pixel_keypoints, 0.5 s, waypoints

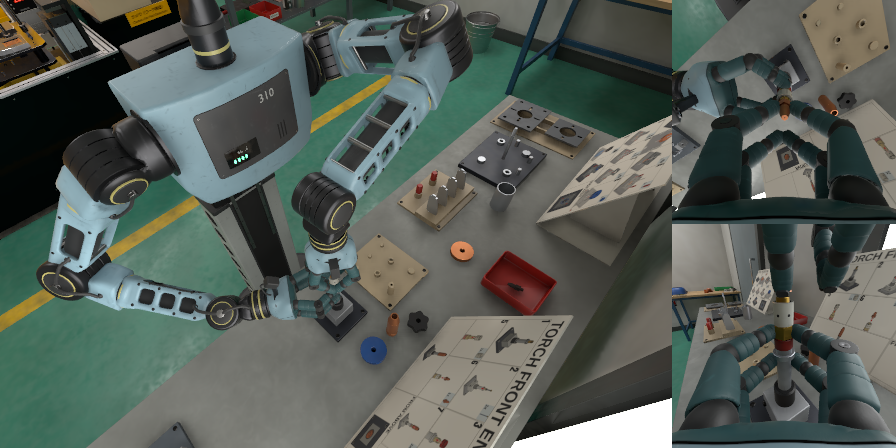R -7 132 710, 98 -21 8, 21 78 -60, 10, tips 18 -14 131, 19 13 130, -19 13 131, -19 -13 131. L -4 104 645, 6 60 80, 98 -18 7, 6, tips 19 12 130, 19 -11 130, -19 -6 128, -19 4 128. Base. Camera 782, -6 -60 -79

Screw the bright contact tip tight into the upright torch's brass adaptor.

R438613499494587496496600504t500522490i499461471m500459470r500542463 L485527504497582498486578508t500476486i500536475m500529479r500471478 B500500500
